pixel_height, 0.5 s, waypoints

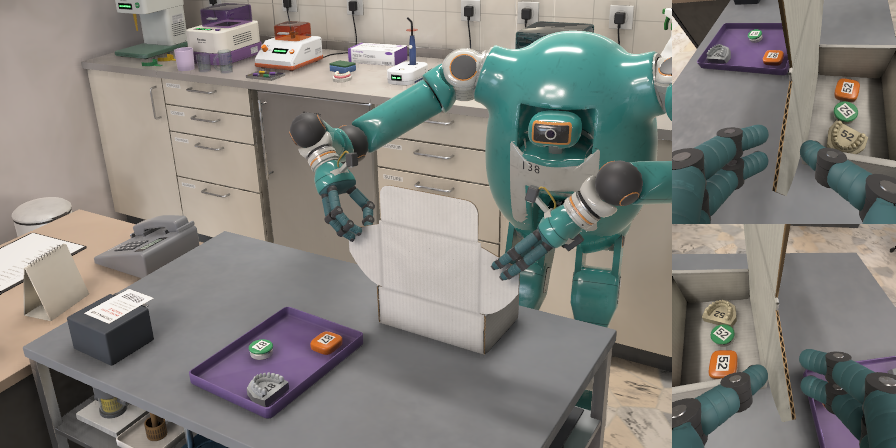R 5 652 1405, 40 69 -60, -71 -18 -68, 24, tips 0 -21 145, 12 20 146, -12 20 146. L 254 655 1228, -71 68 18, 41 19 89, 24, tips 0 21 146, 12 -20 147, -12 -20 147. Base. Camera 853, -3 41 91, 100 7 0

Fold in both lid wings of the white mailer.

R360229199500501500493t500504500i500496500m500496500 L505265196501499500490t500495500i500505500m500506500 B500500500
